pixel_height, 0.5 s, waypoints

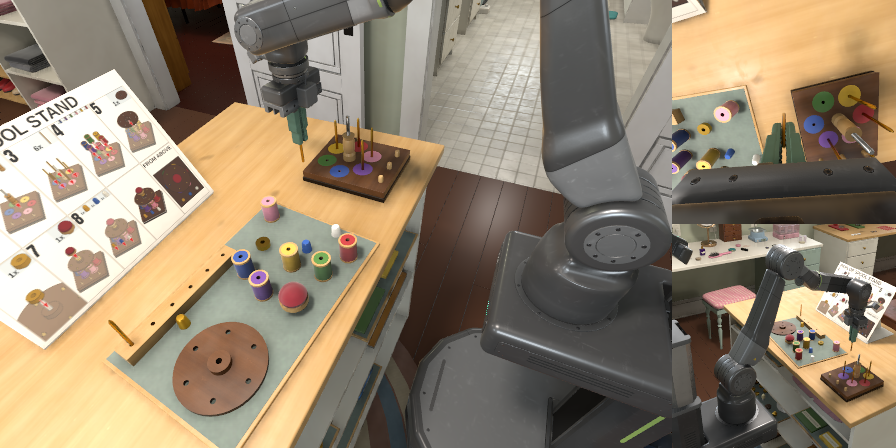R -98 402 650, 0 100 0, 58 0 81, 5. Base. Camera 541, -5 71 70, 100 6 0

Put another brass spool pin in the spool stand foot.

R322125121500499500495 B500500500
